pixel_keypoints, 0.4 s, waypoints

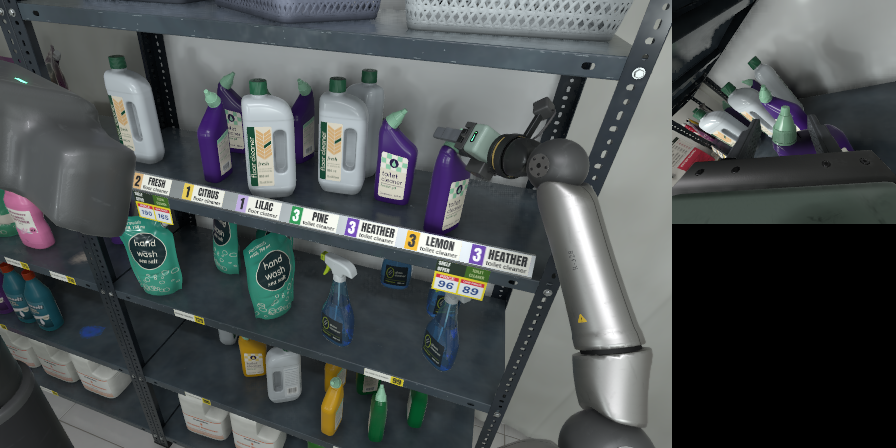R 218 -151 766, -40 -32 86, 79 35 50, 62. Base. Camera 1240, 3 -84 -54

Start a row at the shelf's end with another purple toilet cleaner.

R660396508598364507627393507 B500501500
